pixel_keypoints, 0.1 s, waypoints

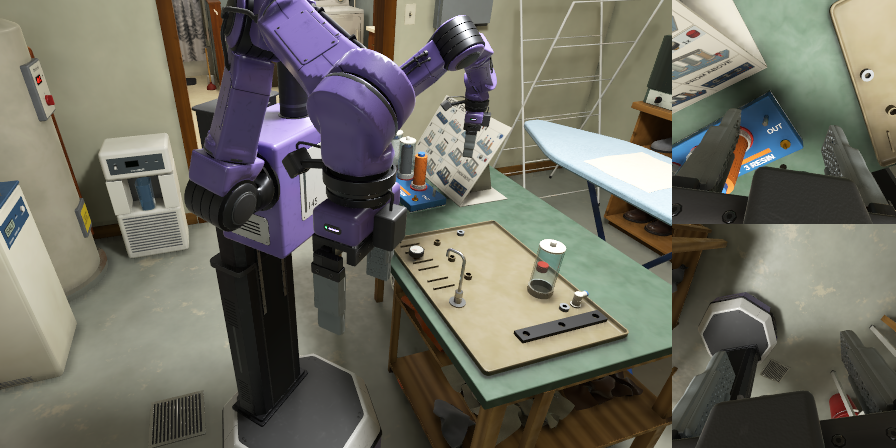R 23 76 494, 1 86 51, -53 44 -72, 94. L 412 -234 1371, 0 85 53, -33 50 -80, 72. Base. Camera 736, -1 -86 -51

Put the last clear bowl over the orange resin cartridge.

R522458500543561500492645500 L665351430662421428654402436 B500500500
